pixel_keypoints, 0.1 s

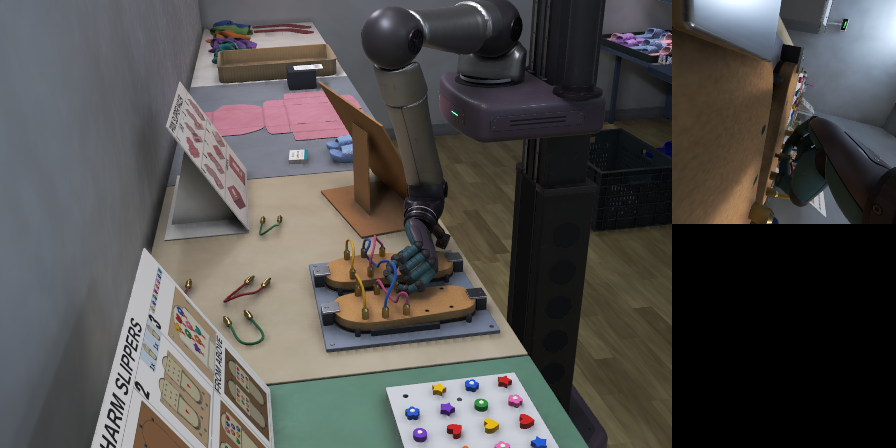R 102 118 1281, -71 68 -21, 53 31 -79, 0, tips 16 36 105, 19 56 107, 7 45 63, -10 43 56, -22 42 51. Base. Camera 689, -4 -91 -42

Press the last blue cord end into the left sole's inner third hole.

R600529500552594501558600501t503509495i502491495m500500500r500499500l500500500 B500500500
